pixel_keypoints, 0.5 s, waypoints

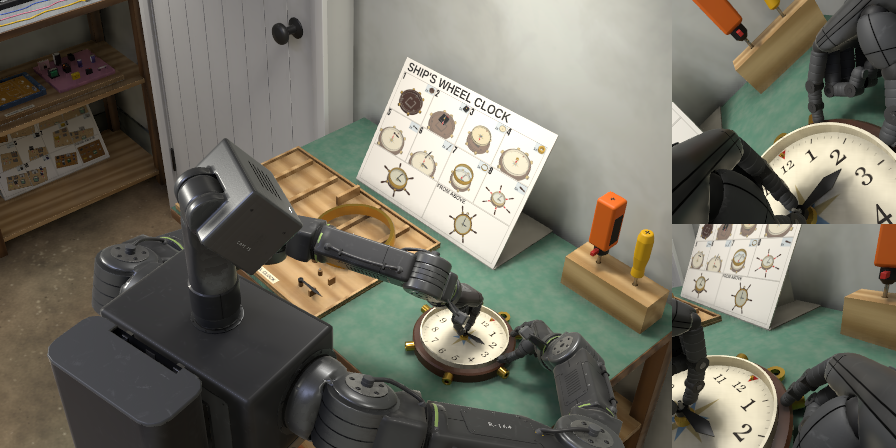R 317 223 1667, -59 39 70, 44 -57 69, 39, tips 16 4 104, 15 76 106, 5 37 61, -8 34 54, -17 33 49. L 236 191 1690, 1 78 63, -75 42 -51, 0, tips 13 -31 104, 13 -48 105, 5 -37 59, -8 -34 53, -18 -33 48. Base. Camera 2054, -1 -78 -63

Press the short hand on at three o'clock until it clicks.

R721654503665703501676667504t496500500i498501500m500500500r500500501l500500500 L632582500623657501631650500t501498500i500503499m500500500r500499499l500500499 B500500500
